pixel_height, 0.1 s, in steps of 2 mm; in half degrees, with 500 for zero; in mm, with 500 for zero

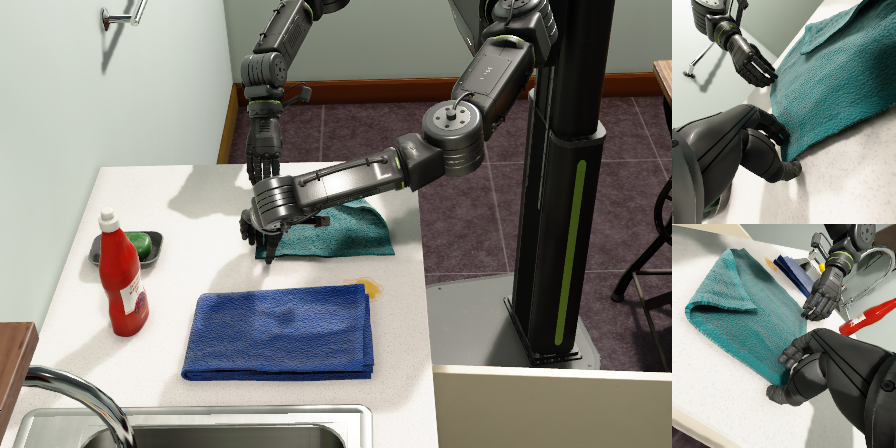R -159 1067 1537, 0 100 -4, -1 -4 -100, 33, tips 13 17 104, 18 62 105, 3 62 105, -10 63 102, -23 65 92. L -161 1066 1323, -17 98 0, 20 3 -98, 34, tips 13 -17 104, 18 -64 106, 4 -62 105, -10 -63 102, -23 -64 92. Camera 1990, -2 61 79, 100 4 0

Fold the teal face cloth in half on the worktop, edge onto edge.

R274179461500500500492t500504500i500495500m500494500r500495500l500496500 L266249461500500500493t500497500i500506499m500505500r500505500l500504500
